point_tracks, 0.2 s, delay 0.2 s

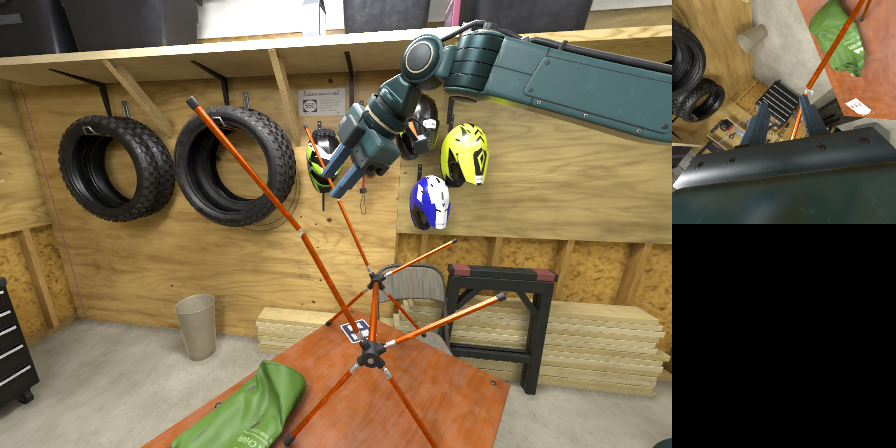R -4 -76 461, -56 60 57, 30 79 -54, 42. Camera 643, 0 -97 -25
0: (376.4, 125.6, 0.393)
1: (328.1, 168.7, 0.478)
2: (338.3, 192.9, 0.445)

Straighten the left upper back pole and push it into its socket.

0: (336.9, 113.9, 0.350)
1: (294.8, 165.5, 0.438)
2: (286.9, 184.3, 0.390)
